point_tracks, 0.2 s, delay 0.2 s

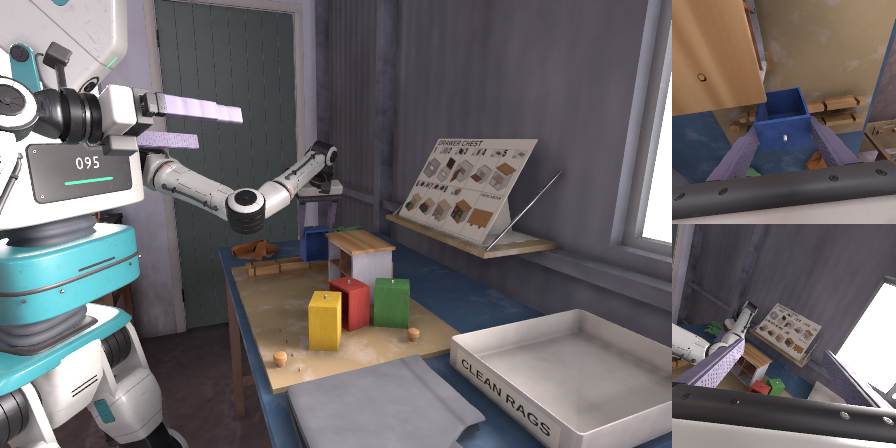R -204 -153 624, 67 -10 73, 72 -14 -68, 128. L -66 23 1198, -12 84 52, -94 8 -34, 80. Base. Camera 448, 0 -98 -22
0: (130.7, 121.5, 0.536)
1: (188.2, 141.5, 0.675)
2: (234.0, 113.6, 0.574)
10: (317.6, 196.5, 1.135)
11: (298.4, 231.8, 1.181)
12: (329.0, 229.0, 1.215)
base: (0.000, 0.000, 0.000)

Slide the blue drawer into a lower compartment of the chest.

0: (130.7, 121.6, 0.536)
1: (188.2, 141.5, 0.675)
2: (234.0, 113.7, 0.574)
10: (317.6, 196.8, 1.135)
11: (299.9, 231.9, 1.183)
12: (327.7, 229.4, 1.213)
base: (0.000, 0.000, 0.005)
